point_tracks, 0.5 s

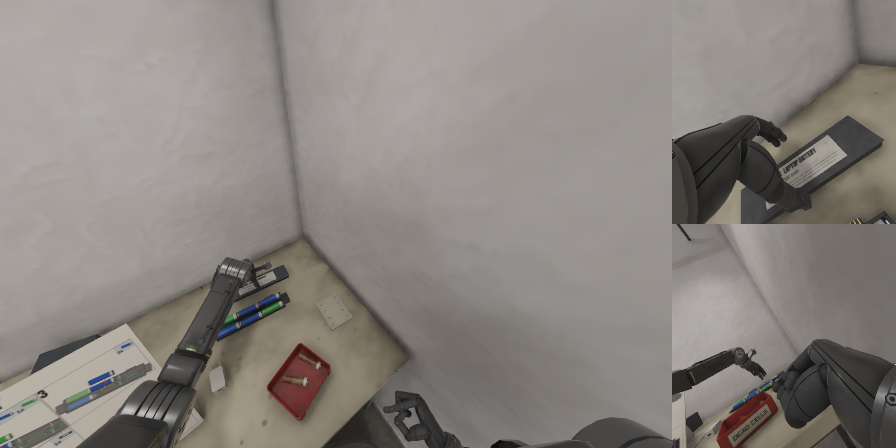R 111 398 483, -98 -4 18, 12 -87 47, 0, tips 17 37 68, 15 37 103, 5 36 63, -8 34 56, -19 33 50. L -282 184 774, 12 68 72, 52 58 -63, 70, tips 13 2 104, 20 -80 105, 5 -81 105, -8 -34 56, -18 -33 50. Base. Camera 703, 0 -75 -67
0: (446.1, 418.6, 0.462)
1: (386.4, 413.4, 0.478)
2: (386.6, 401.7, 0.488)
3: (0.017, 0.037, 0.068)
4: (0.015, 0.037, 0.103)
5: (0.005, 0.036, 0.063)
6: (-0.008, 0.034, 0.056)
7: (-0.019, 0.033, 0.050)
10: (238.6, 256.4, 0.687)
11: (257.3, 286.1, 0.746)
12: (249.8, 267.1, 0.803)
13: (0.013, 0.002, 0.104)
14: (0.020, -0.080, 0.105)
15: (0.005, -0.081, 0.105)
16: (-0.008, -0.034, 0.056)
17: (-0.018, -0.033, 0.050)
base: (0.000, 0.000, 0.000)

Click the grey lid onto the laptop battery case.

0: (446.3, 419.0, 0.461)
1: (386.5, 413.8, 0.478)
2: (386.7, 402.1, 0.487)
4: (0.015, 0.038, 0.104)
7: (-0.019, 0.032, 0.050)
10: (239.3, 256.8, 0.695)
11: (258.3, 286.2, 0.752)
12: (250.9, 267.6, 0.810)
